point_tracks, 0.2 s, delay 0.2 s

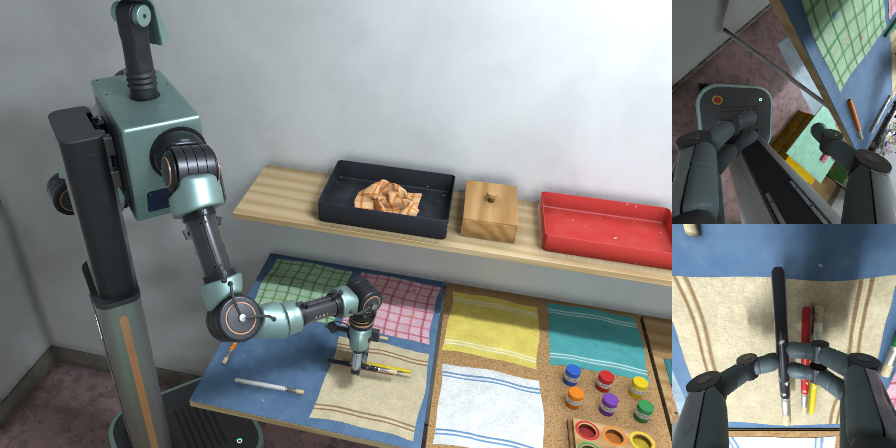R 56 362 1520, -3 83 56, 20 -54 82, 6, tips 0 -13 129, 12 11 131, -12 11 130. L -376 124 1825, 37 92 14, 43 -4 -90, 59, tips 0 39 146, 12 -38 146, -12 -38 146. Base. Camera 1975, 2 -82 -56
0: (359.7, 330.7, 1.453)
1: (356.2, 369.1, 1.509)
2: (358.0, 361.4, 1.530)
3: (0.000, -0.013, 0.129)
4: (0.012, 0.011, 0.131)
5: (-0.012, 0.011, 0.130)
10: (195.7, 227.7, 1.807)
11: (215.0, 264.1, 1.789)
12: (208.5, 263.4, 1.860)
13: (0.000, 0.039, 0.146)
14: (0.012, -0.038, 0.146)
15: (-0.012, -0.038, 0.146)
base: (0.000, 0.000, 0.000)

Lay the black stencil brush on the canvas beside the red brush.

0: (373.2, 333.4, 1.473)
1: (369.9, 369.8, 1.533)
2: (371.1, 364.0, 1.549)
3: (0.000, -0.010, 0.128)
4: (0.012, 0.009, 0.129)
5: (-0.012, 0.008, 0.129)
10: (195.8, 227.7, 1.807)
11: (215.1, 264.1, 1.789)
12: (208.6, 263.4, 1.861)
base: (0.000, 0.000, -0.001)
